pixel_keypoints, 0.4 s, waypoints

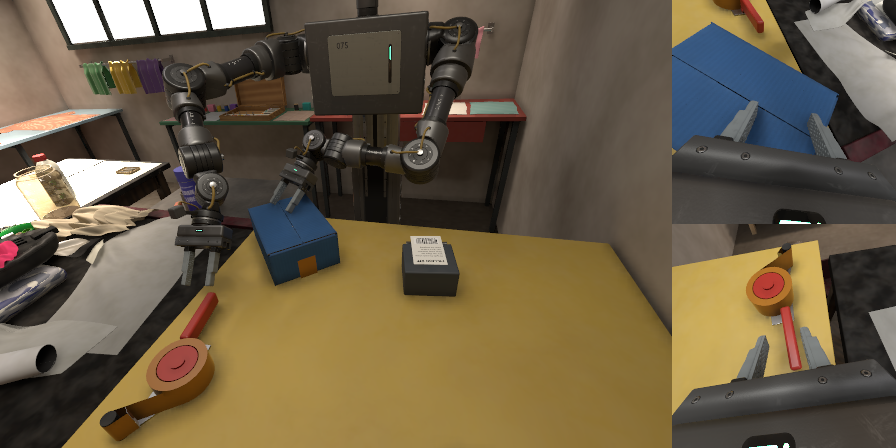R -302 124 689, -4 97 -25, -99 0 16, 45. L -161 -58 934, -50 86 -8, -69 -34 63, 70. Base. Camera 1366, -8 -84 -54

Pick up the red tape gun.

R366519486372601486345600486 L466421502437466502454479503 B500500500
